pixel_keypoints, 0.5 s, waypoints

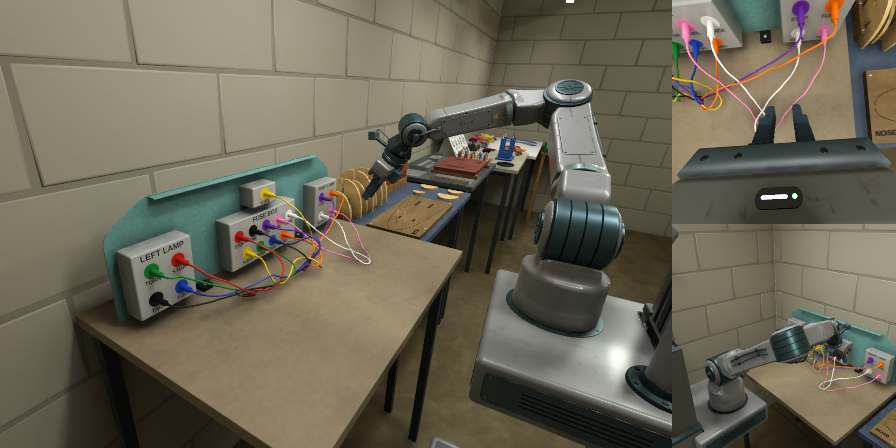R 96 -88 1057, -46 69 56, 52 -30 80, 23. Base. Camera 492, 4 -93 -37

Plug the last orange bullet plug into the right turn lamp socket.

R553412438526465441533459443 B500500500
